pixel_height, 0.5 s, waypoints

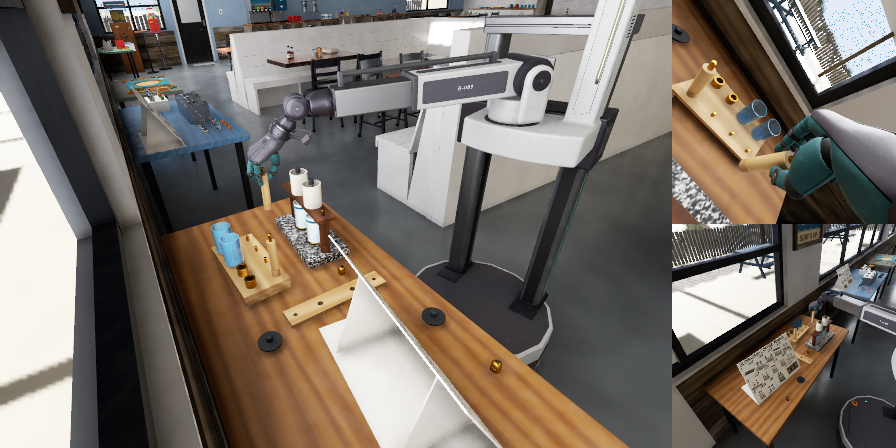R -232 445 974, -16 96 22, -80 0 -60, 18, tips 15 30 122, 24 63 123, 7 64 123, -8 29 65, -17 31 57. Base. Camera 683, -2 53 85, 100 4 0

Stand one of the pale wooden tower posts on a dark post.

R281150285499500500485t502512496i499494499m499494498r500500498l501500500 B500500500
